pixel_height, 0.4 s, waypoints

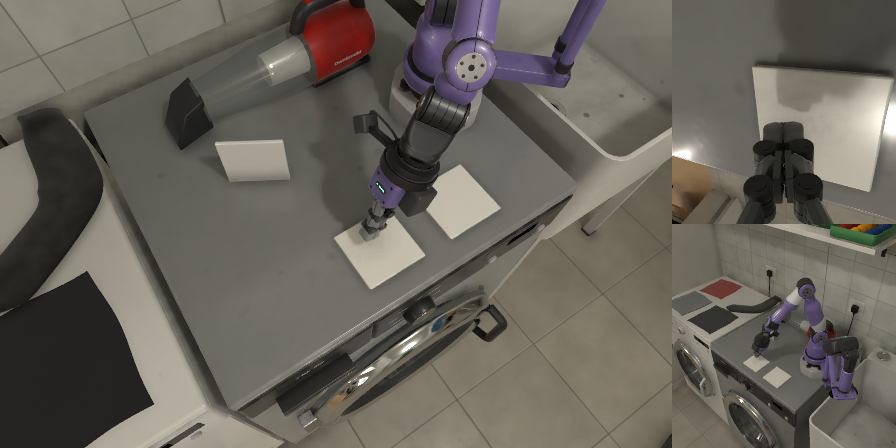R 36 572 292, -33 92 -20, 77 38 51, 0. Camera 615, -2 88 47, 100 2 0

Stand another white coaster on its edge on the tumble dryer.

R371230041499501500500
